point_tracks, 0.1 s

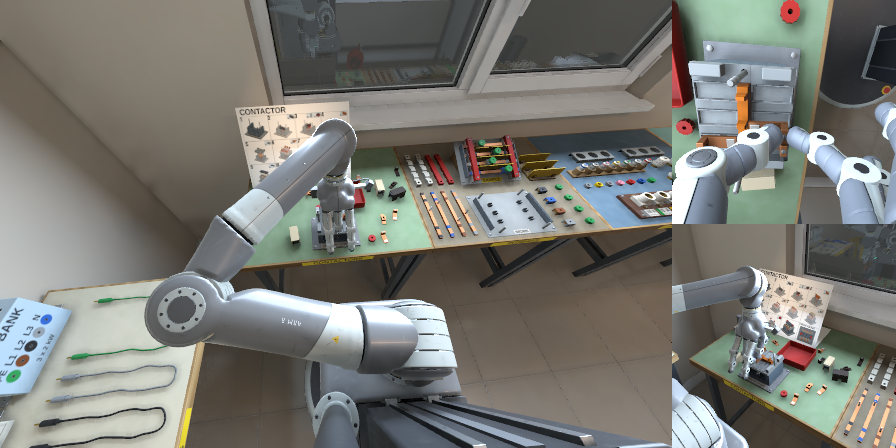R 1 -8 699, 2 61 80, 14 79 -60, 3, tips 0 -14 175, 30 94 176, 0 12 178, -30 94 177. Base. Head -3 56. Camera 703, 0 -56 -83
0: (334.6, 193.2, 0.604)
1: (334.9, 217.8, 0.706)
2: (335.9, 223.4, 0.692)
3: (0.000, -0.014, 0.175)
4: (0.030, 0.094, 0.176)
5: (0.000, 0.012, 0.178)
6: (-0.030, 0.094, 0.177)
base: (0.000, 0.000, 0.000)
head: (-0.060, 0.974)

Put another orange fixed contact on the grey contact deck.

0: (335.4, 196.4, 0.616)
1: (335.4, 220.6, 0.717)
2: (336.2, 225.6, 0.705)
3: (0.000, -0.006, 0.172)
5: (0.000, -0.001, 0.172)
6: (-0.030, 0.095, 0.176)
